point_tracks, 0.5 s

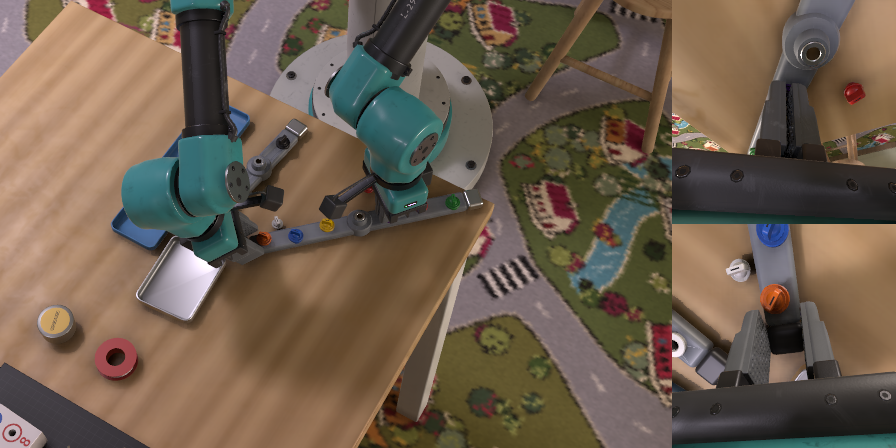R -125 25 1458, 46 33 82, 25 84 -48, 27. L 77 -21 1475, -2 50 87, -38 -81 45, 3. Camera 1301, 2 -50 -87
0: (194.1, 211.4, 1.360)
1: (240.5, 226.6, 1.470)
2: (247.8, 255.9, 1.447)
10: (396.5, 160.3, 1.370)
11: (386.8, 201.1, 1.480)
12: (393.5, 214.3, 1.469)

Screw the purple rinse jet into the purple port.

0: (193.9, 211.4, 1.359)
1: (242.5, 234.9, 1.463)
2: (245.6, 247.3, 1.453)
10: (396.2, 160.8, 1.371)
11: (394.3, 203.2, 1.480)
12: (385.9, 213.0, 1.471)
